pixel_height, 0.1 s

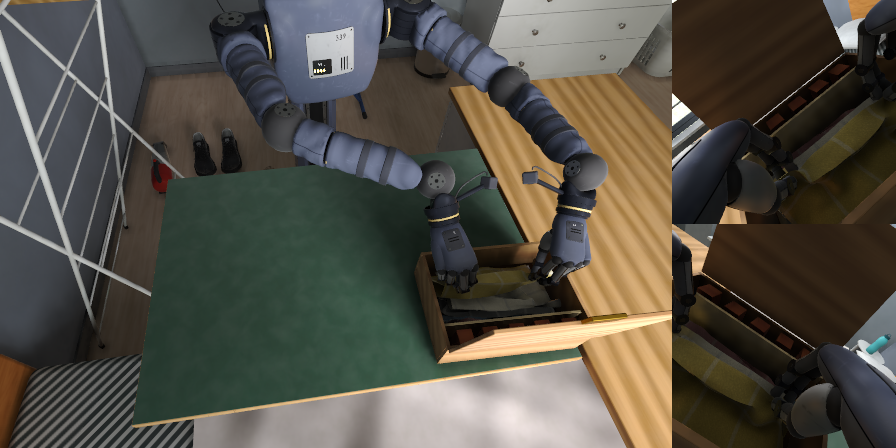R 257 709 359, 18 97 -15, 19 -18 -97, 0, tips 17 44 122, 23 56 125, 5 54 123, -10 43 56, -22 42 51. L 421 710 376, -17 97 -16, 12 18 98, 0, tips 16 -41 123, 24 -55 125, 6 -55 124, -10 -43 56, -22 -41 51. Base. Camera 799, 0 82 58, 100 0 0

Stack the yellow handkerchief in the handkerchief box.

R459286082498500500500t501513494i499493497m500495498r500499500l501499500 L537279082497500500500t502485494i498508497m499507497r499500500l500500500 B500500500
